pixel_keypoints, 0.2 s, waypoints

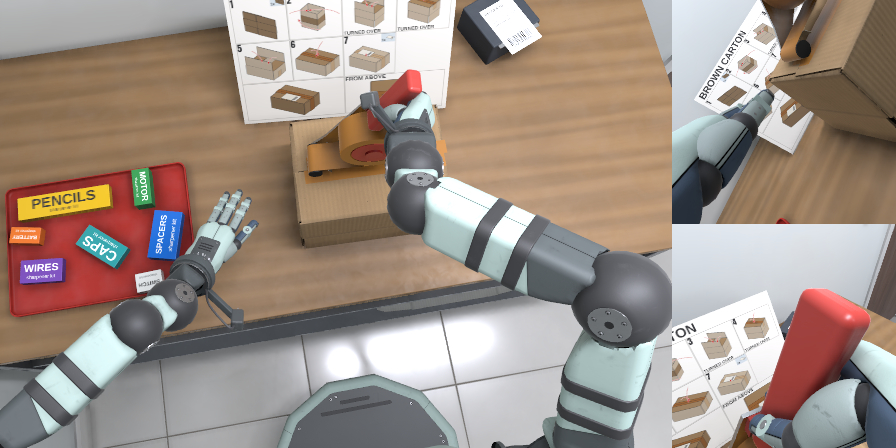R 68 -174 918, -55 -28 79, 78 -51 36, 13, tips 15 26 104, 17 50 104, 3 54 105, -10 47 100. L -175 39 1036, 4 10 99, -29 95 -9, 25, tips 46 -87 63, 23 -121 81, 4 -129 86, -14 -120 84. Base. Camera 1222, 1 -26 -97

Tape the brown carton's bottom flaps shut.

R578341506519329508530320503t491526488i499490496m501487494r499499500 L376526500389552500396517500t500500500i500500500m500500500r500498497 B500500500
